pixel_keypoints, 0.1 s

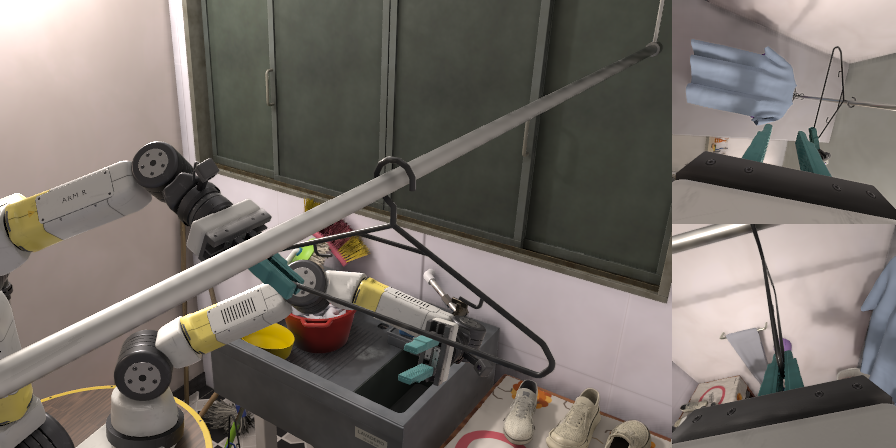R -62 81 900, 73 60 -34, -60 32 -73, 6. L 125 235 1139, -51 1 -86, 18 -98 -12, 41. Camera 1421, 0 -92 -40

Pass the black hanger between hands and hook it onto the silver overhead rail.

R393512502458588500449597505 L599687500
